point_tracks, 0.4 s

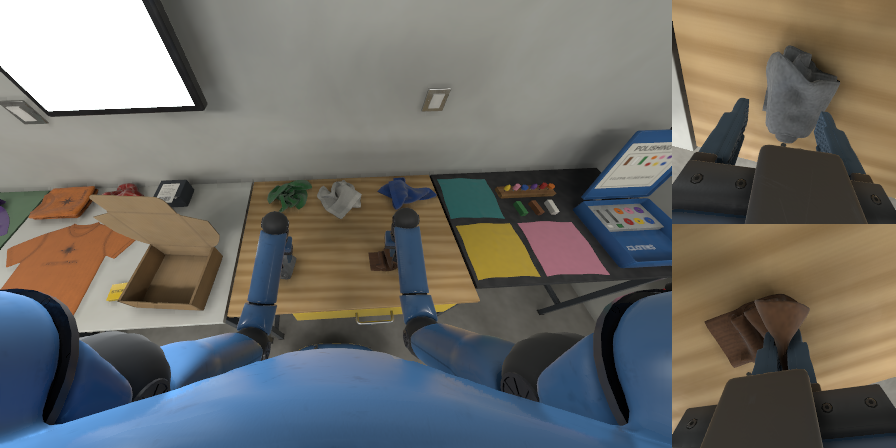R 227 111 865, 7 55 83, 99 4 -11, 13. L -213 124 826, -18 56 81, 98 8 16, 72. Base. Head 0 56. Camera 1642, 0 -56 -83
0: (399.0, 236.0, 0.765)
1: (389.6, 251.4, 0.867)
2: (398.2, 251.9, 0.863)
10: (275.9, 240.8, 0.728)
11: (289.8, 257.4, 0.833)
12: (264.3, 256.1, 0.819)
base: (0.000, 0.000, 0.000)
head: (0.001, 0.977)

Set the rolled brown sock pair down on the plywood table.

0: (381.2, 236.3, 0.767)
1: (383.5, 251.4, 0.865)
2: (390.4, 250.7, 0.857)
10: (275.8, 240.8, 0.729)
11: (289.7, 257.4, 0.833)
12: (264.2, 256.1, 0.819)
